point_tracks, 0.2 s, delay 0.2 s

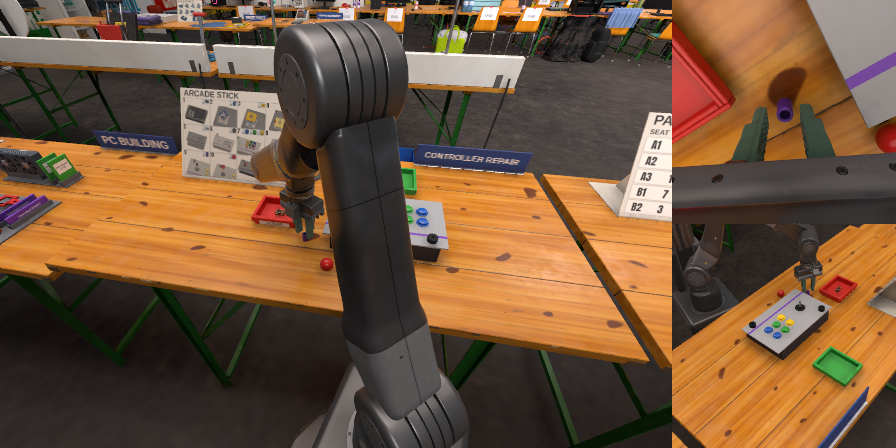R -87 19 780, 0 74 67, 79 41 -45, 30. Base. Camera 568, 0 -74 -67
0: (299.9, 194.6, 0.700)
1: (296.8, 226.3, 0.791)
2: (310.2, 233.9, 0.769)
base: (0.000, 0.000, 0.000)

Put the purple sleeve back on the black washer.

0: (300.8, 199.4, 0.709)
1: (297.5, 230.2, 0.801)
2: (310.8, 237.8, 0.778)
